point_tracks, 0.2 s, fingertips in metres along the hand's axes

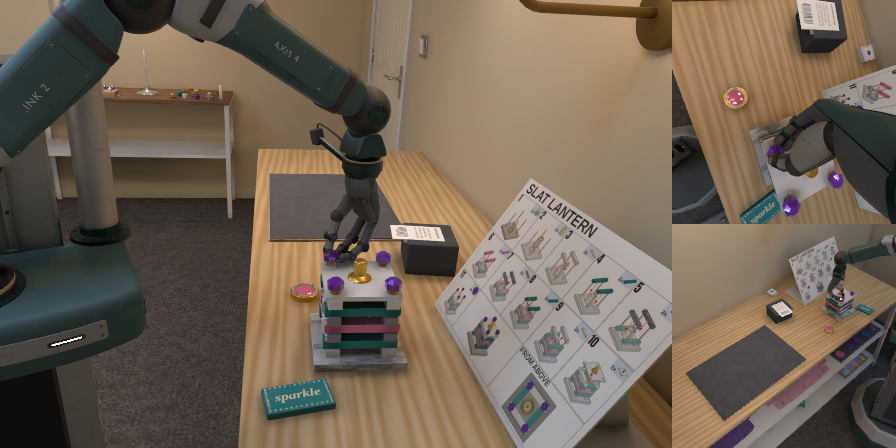R -1 42 891, -52 85 -3, 61 40 69, 14, tips 15 32 124, 21 60 125, 3 62 126. Base. Camera 545, 5 -92 -39
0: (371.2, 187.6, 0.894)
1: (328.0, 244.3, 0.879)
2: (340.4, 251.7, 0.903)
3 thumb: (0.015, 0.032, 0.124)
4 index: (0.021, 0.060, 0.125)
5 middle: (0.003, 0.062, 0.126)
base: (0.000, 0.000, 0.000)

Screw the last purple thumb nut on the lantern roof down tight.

0: (381.3, 197.1, 0.861)
1: (330.1, 247.5, 0.884)
2: (339.1, 253.8, 0.891)
3 thumb: (0.016, 0.036, 0.123)
4 index: (0.020, 0.057, 0.125)
5 middle: (0.004, 0.060, 0.125)
